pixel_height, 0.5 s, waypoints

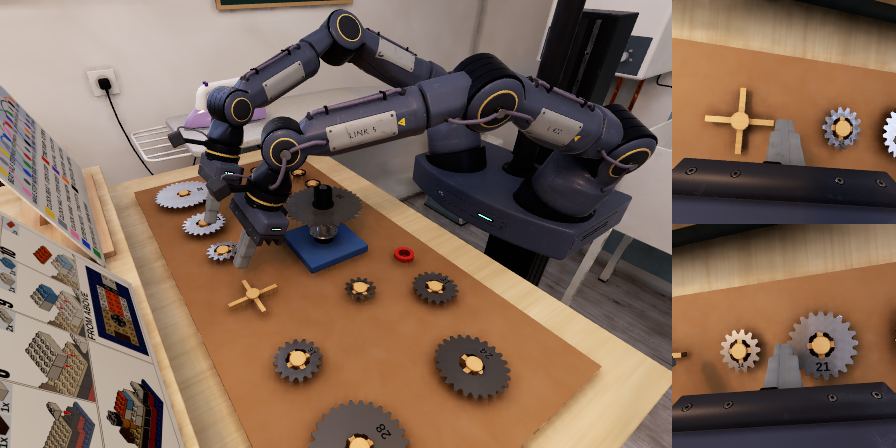R -256 419 643, -25 91 -32, -55 13 82, 0. L -164 420 506, -39 91 -11, -56 -14 82, 0. Base. Camera 482, 0 56 83, 100 0 0

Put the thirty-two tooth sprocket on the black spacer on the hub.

R210216063499500500500 L241259062500500500501 B500452500
